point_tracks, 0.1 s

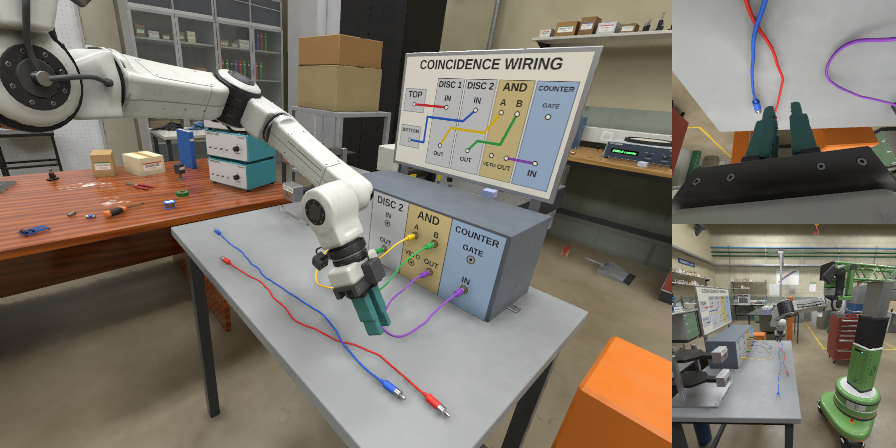R 73 175 589, 38 92 8, 55 -29 78, 19. Base. Camera 457, 5 -92 -39
0: (350.9, 260.3, 0.579)
1: (371.3, 328.4, 0.573)
2: (381.5, 316.8, 0.604)
base: (0.000, 0.000, 0.000)

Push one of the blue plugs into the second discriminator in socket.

0: (358.5, 279.4, 0.547)
1: (376.6, 354.1, 0.535)
2: (389.9, 341.8, 0.563)
